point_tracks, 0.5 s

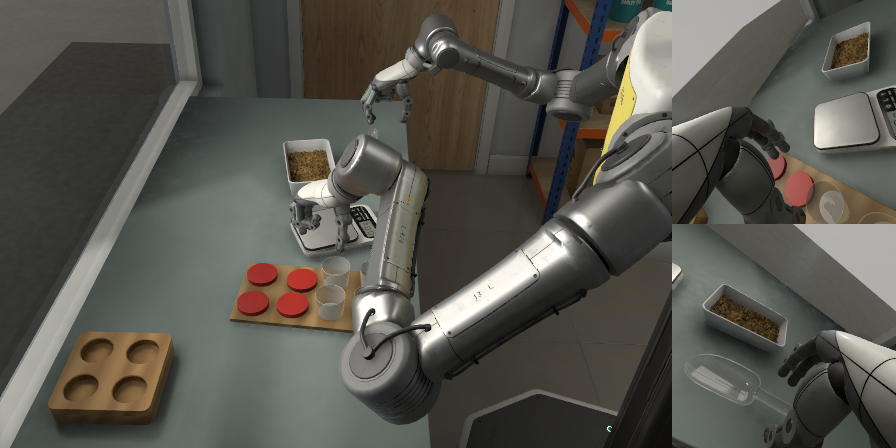R 127 -260 1570, 1 80 60, -99 -6 10, 58, tips 13 15 134, 26 91 135, 6 88 135, -11 44 71. L -23 19 1186, -1 80 60, 77 39 -51, 68, tips 12 -9 134, 26 -93 135, 6 -93 135, -11 -43 71. Base. Camera 863, 0 -79 -61
0: (388.7, 70.5, 1.498)
1: (403.0, 117.3, 1.567)
2: (370.9, 116.1, 1.574)
3: (0.013, 0.015, 0.134)
4: (0.026, 0.091, 0.135)
5: (0.006, 0.088, 0.135)
6: (-0.011, 0.044, 0.071)
10: (322.2, 179.0, 1.113)
11: (341.1, 243.2, 1.164)
12: (304.8, 224.1, 1.208)
13: (0.012, -0.009, 0.134)
14: (0.026, -0.093, 0.135)
15: (0.006, -0.093, 0.135)
16: (-0.011, -0.043, 0.071)
base: (0.000, 0.000, 0.000)

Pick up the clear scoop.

0: (373.9, 78.6, 1.531)
1: (385.0, 123.5, 1.603)
2: (359.3, 123.0, 1.605)
3: (0.014, 0.021, 0.134)
4: (0.026, 0.080, 0.135)
5: (0.006, 0.080, 0.135)
10: (335.5, 198.1, 1.131)
11: (351.9, 260.8, 1.180)
12: (319.5, 240.6, 1.227)
13: (0.012, -0.011, 0.134)
14: (0.026, -0.091, 0.135)
15: (0.006, -0.092, 0.135)
16: (-0.010, -0.043, 0.071)
